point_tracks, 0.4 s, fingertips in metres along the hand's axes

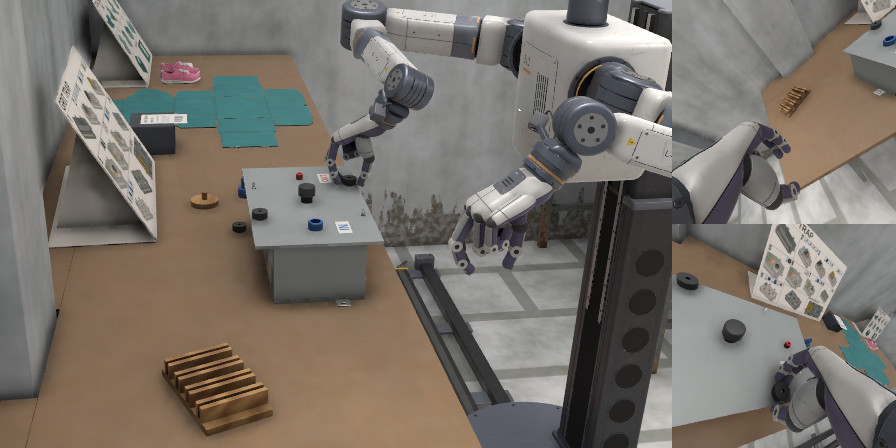R 26 -90 1753, -4 91 41, -90 -20 37, 31, tips 13 23 124, 26 67 125, 8 70 126, -10 43 57, -22 41 52. L 208 50 1224, -3 92 40, 98 -4 17, 42, tips 15 -18 124, 24 -76 126, 7 -75 126, -10 -40 66, -22 -40 59. Base. Camera 752, 3 -92 -40
0: (351.2, 118.1, 1.704)
1: (360.3, 179.4, 1.744)
2: (336.7, 174.6, 1.763)
3 thumb: (0.013, 0.023, 0.124)
4 index: (0.026, 0.067, 0.125)
5 middle: (0.008, 0.070, 0.126)
6 ring: (-0.010, 0.043, 0.057)
7 little: (-0.022, 0.041, 0.052)
10: (495.7, 177.7, 1.176)
11: (508.7, 258.7, 1.229)
12: (465.1, 261.0, 1.219)
13 thumb: (0.015, -0.018, 0.124)
14 index: (0.024, -0.076, 0.126)
15 middle: (0.007, -0.075, 0.126)
16 ring: (-0.010, -0.040, 0.066)
17 little: (-0.022, -0.040, 0.059)
base: (0.000, 0.000, 0.000)

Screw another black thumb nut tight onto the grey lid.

0: (351.1, 118.1, 1.704)
1: (363.1, 179.9, 1.741)
2: (333.9, 174.0, 1.764)
3 thumb: (0.015, 0.018, 0.124)
4 index: (0.024, 0.076, 0.125)
5 middle: (0.006, 0.076, 0.125)
6 ring: (-0.010, 0.042, 0.064)
7 little: (-0.022, 0.040, 0.058)
10: (495.8, 177.9, 1.176)
11: (508.8, 258.9, 1.229)
12: (465.2, 261.2, 1.219)
15 middle: (0.007, -0.076, 0.126)
16 ring: (-0.010, -0.040, 0.065)
17 little: (-0.021, -0.040, 0.059)
